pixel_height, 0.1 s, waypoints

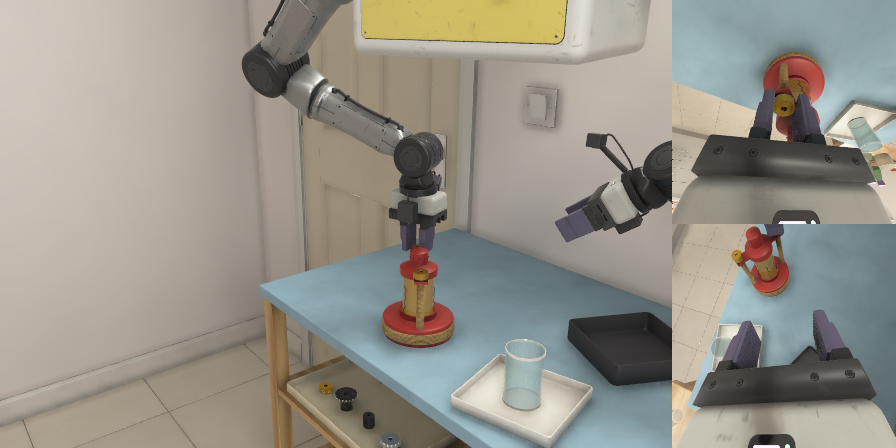R 380 359 1004, -70 58 42, 51 0 86, 66. L 142 445 1142, 0 100 0, 80 0 -60, 25. Base. Camera 598, -1 33 94, 100 3 0

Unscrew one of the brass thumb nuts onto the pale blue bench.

R572221239500500500500 L416243153500466500492 B500500500
